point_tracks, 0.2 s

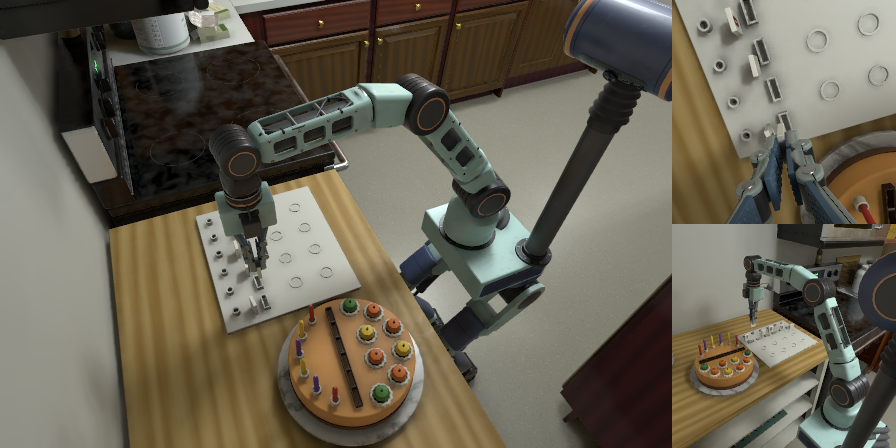R -161 75 906, -1 67 74, 94 -25 24, 6. Base. Camera 1759, 1 -66 -75
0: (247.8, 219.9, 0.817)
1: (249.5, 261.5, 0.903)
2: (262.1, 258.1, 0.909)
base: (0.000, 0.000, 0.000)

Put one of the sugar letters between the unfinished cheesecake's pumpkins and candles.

0: (263.9, 224.8, 0.769)
1: (264.9, 268.0, 0.855)
2: (277.0, 264.6, 0.860)
